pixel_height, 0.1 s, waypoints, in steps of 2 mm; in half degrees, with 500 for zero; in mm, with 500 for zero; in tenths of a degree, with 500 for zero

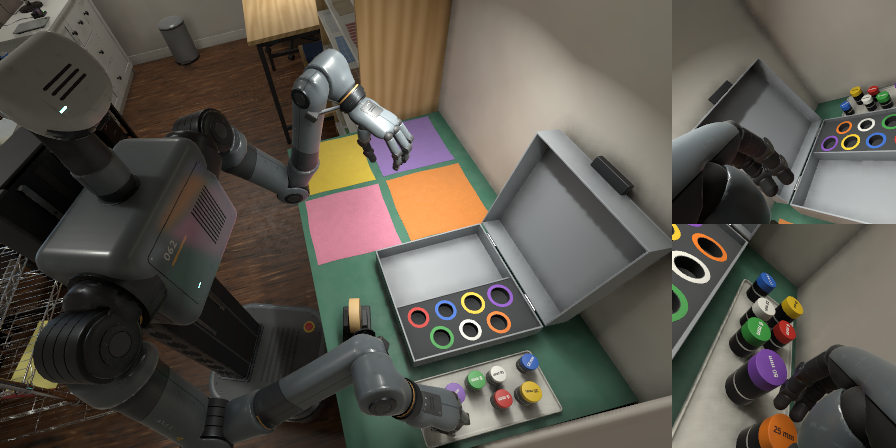R 91 780 84, -1 99 -14, 100 0 -9, 45, tips 17 16 124, 26 78 125, 6 78 125, -13 41 67. L 40 541 565, 15 98 -9, -83 17 53, 48, tips 16 -15 123, 26 -79 125, 6 -80 125, -15 -79 121. Base. Camera 1599, -11 80 59, 99 13 0

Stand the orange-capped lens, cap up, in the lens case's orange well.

R432413410500500500495t500505500i500495500m500495500r500500500 L384158530500500500501t500500500i500501500m500501500r500501500
